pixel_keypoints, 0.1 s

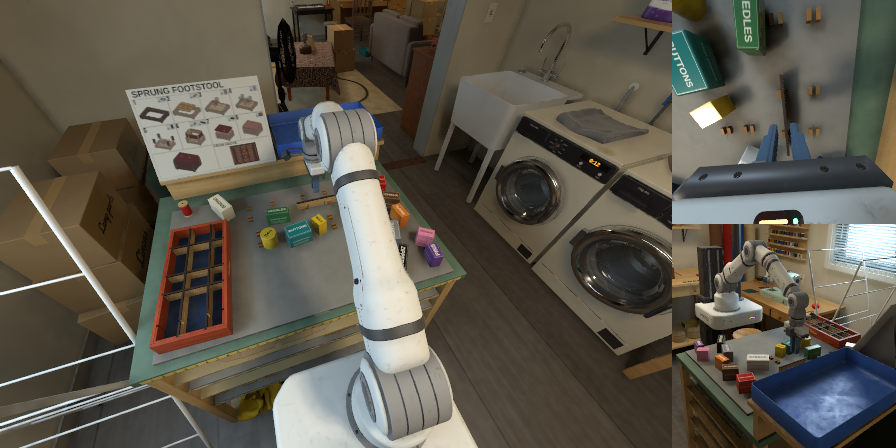R -75 -133 956, -1 68 73, -31 -70 64, 17. Base. Camera 715, 0 -68 -73

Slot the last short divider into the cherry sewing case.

R477402503480448503477439503 B500500500
